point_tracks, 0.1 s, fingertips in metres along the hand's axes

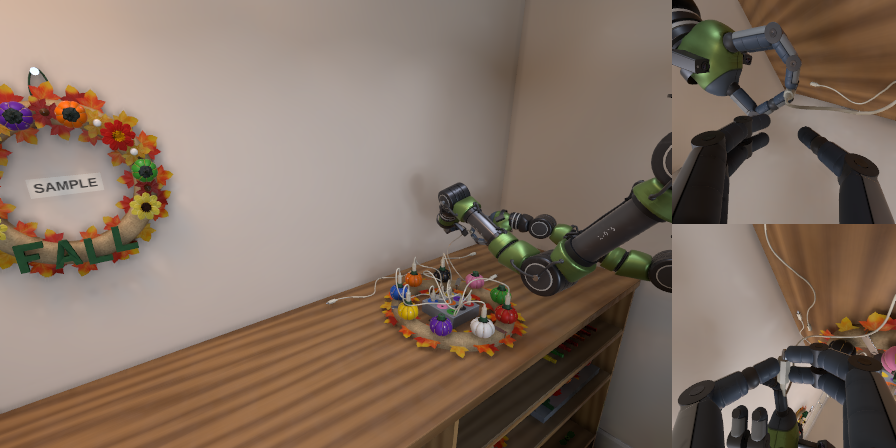R 506 42 1315, -81 42 41, 18 84 -51, 5, tips 0 -12 129, 12 10 130, -12 11 130. L 467 -3 1293, 64 16 75, -64 65 41, 30, tips 0 24 145, 12 -23 147, -12 -23 147. Base. Camera 630, -3 -95 -31
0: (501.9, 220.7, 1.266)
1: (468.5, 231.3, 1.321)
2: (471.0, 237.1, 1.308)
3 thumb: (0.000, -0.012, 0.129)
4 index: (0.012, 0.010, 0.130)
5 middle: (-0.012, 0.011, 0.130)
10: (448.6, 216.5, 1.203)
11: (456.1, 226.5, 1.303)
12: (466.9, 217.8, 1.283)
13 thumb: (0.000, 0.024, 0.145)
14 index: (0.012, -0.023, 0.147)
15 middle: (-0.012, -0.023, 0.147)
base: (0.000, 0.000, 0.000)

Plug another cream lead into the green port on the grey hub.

0: (501.7, 221.0, 1.266)
1: (468.5, 232.2, 1.320)
2: (470.5, 236.7, 1.310)
3 thumb: (0.000, -0.003, 0.124)
4 index: (0.012, 0.004, 0.127)
5 middle: (-0.012, 0.002, 0.125)
10: (448.9, 216.8, 1.203)
11: (456.4, 226.7, 1.303)
12: (467.1, 218.0, 1.283)
14 index: (0.012, -0.024, 0.147)
